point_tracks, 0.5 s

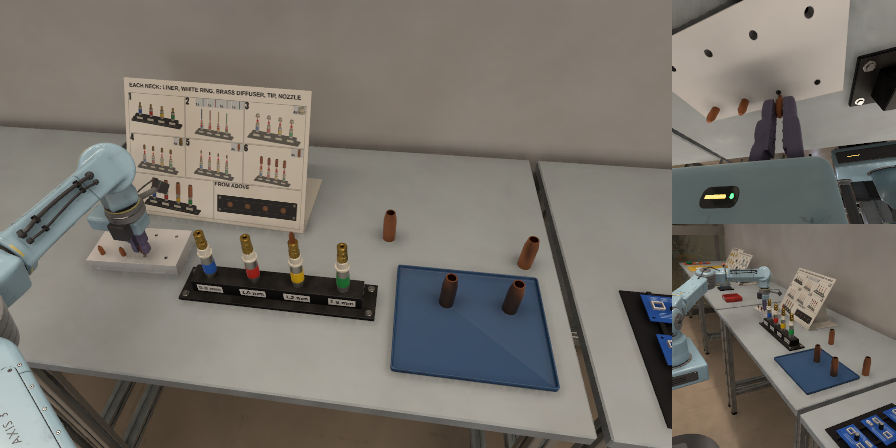R -384 45 909, 3 72 69, 98 12 -16, 9. Base. Camera 717, -3 -71 -70
0: (120.5, 200.1, 0.825)
1: (135.3, 244.7, 0.911)
2: (148.4, 246.5, 0.906)
base: (0.000, 0.000, 0.000)

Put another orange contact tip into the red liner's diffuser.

0: (140.4, 171.1, 0.756)
1: (156.5, 222.6, 0.840)
2: (166.5, 223.9, 0.837)
